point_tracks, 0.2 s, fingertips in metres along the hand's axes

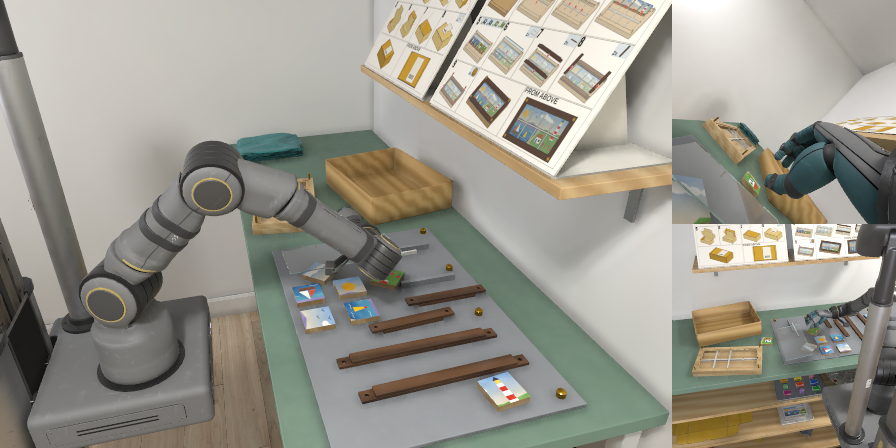R 12 18 1101, -14 31 94, -21 -94 27, 20, tips 13 23 105, 18 55 106, 3 56 105. Base. Camera 631, -3 -89 -45
0: (350.5, 213.0, 0.988)
1: (342.9, 240.4, 1.096)
2: (338.9, 222.5, 1.107)
3 thumb: (0.013, 0.023, 0.105)
4 index: (0.018, 0.055, 0.106)
5 middle: (0.003, 0.056, 0.105)
base: (0.000, 0.000, 0.000)

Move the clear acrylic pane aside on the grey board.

0: (351.5, 212.9, 0.992)
1: (343.6, 240.3, 1.099)
2: (339.7, 222.7, 1.110)
4 index: (0.018, 0.056, 0.105)
base: (0.001, 0.001, 0.000)
